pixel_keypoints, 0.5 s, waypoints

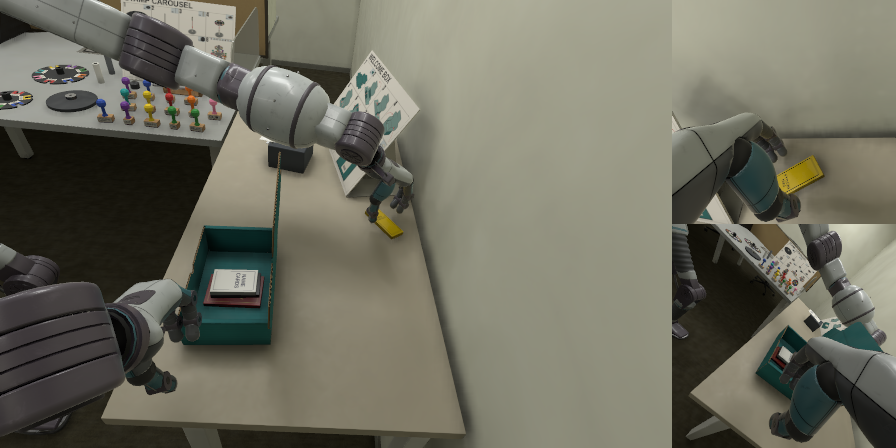R -220 177 498, 6 73 68, -6 -68 73, 50, tips 22 23 153, 29 93 154, 6 93 154. L 128 -34 936, -11 74 66, -80 33 -50, 66, tips 21 -15 153, 30 -101 154, 6 -101 154. Base. Camera 1384, 11 -73 -67

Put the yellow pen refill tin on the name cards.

R300617500331728503343661497t500500500i500500500m500500500 L556436524535500525557485519t500497500i500504500m500504500 B500500500
